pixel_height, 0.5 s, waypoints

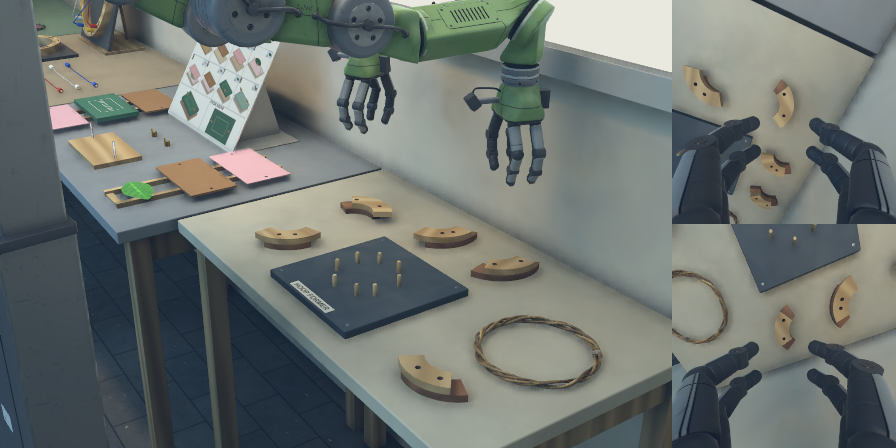R 290 519 1335, 0 100 0, -21 0 98, 54, tips 18 -35 147, 18 35 147, -18 35 147, -18 -35 147. L 54 519 1612, 0 100 0, 62 0 79, 55, tips 18 36 147, 18 -35 147, -18 -35 147, -18 35 147. Base. Camera 721, -1 42 91, 100 2 0

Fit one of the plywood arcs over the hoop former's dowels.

R507235076500500500501t500500500i500500500m500500500r500500500 L366178076500500500501t500501499i500500500m500500500r500500500 B500500500
